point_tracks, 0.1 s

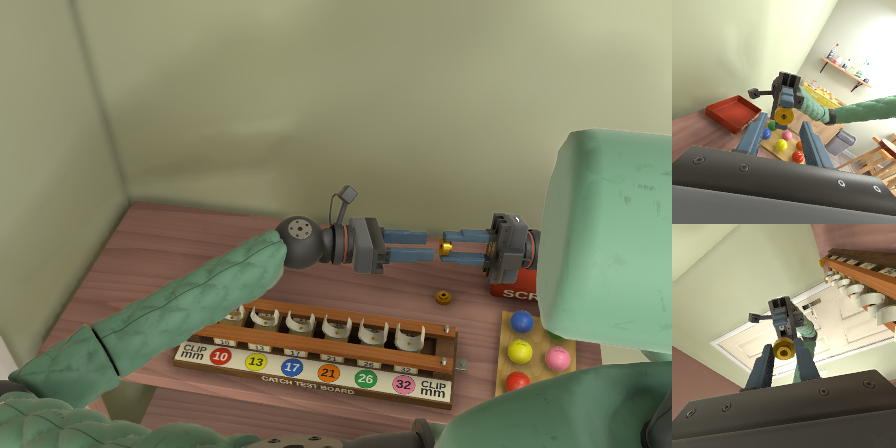R 189 38 1150, -99 -4 -12, -9 89 45, 28. L 145 37 1145, 99 3 12, 10 46 -88, 46. Base. Camera 1022, -1 -74 -67
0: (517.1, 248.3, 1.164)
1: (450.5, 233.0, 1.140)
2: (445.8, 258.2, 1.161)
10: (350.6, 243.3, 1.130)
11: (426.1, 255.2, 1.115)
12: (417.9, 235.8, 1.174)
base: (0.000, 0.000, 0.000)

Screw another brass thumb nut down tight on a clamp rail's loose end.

0: (517.1, 248.2, 1.164)
1: (450.1, 235.3, 1.141)
2: (446.2, 255.9, 1.159)
10: (351.5, 243.3, 1.130)
11: (427.1, 255.3, 1.116)
12: (418.7, 235.8, 1.174)
